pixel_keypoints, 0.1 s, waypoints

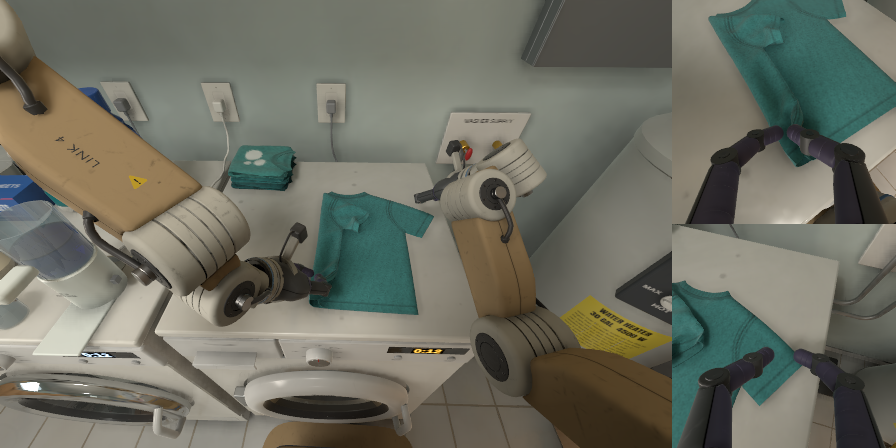R 217 -59 620, -14 8 99, 98 -16 15, 20, tips 0 -19 146, 0 18 146. L -43 96 502, 35 14 93, 84 39 -37, 3, tips 0 11 143, 0 -8 143. Base. Head 3 46. Camera 478, 0 -69 -72

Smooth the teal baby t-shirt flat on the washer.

R625444499584462498602458500t500498501i500500500 L440579501482580498470570502t500503502i500496503 B500500500 E499500
